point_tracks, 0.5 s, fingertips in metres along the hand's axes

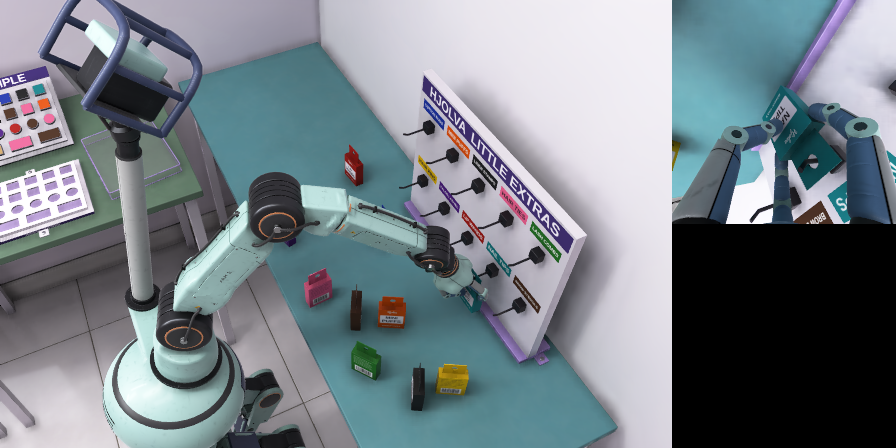R 307 154 1546, 43 42 80, 79 -60 -12, 47, tips 0 -10 147, 38 18 148, -38 18 148. Base. Camera 2231, -2 -64 -76
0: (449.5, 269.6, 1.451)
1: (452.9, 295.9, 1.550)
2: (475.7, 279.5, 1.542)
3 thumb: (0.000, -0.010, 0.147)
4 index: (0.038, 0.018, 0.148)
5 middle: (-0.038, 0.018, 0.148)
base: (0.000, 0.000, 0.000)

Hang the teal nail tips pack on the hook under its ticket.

0: (454.7, 268.6, 1.458)
1: (460.3, 292.9, 1.557)
2: (478.0, 280.3, 1.550)
4 index: (0.024, 0.014, 0.146)
5 middle: (-0.024, 0.015, 0.146)
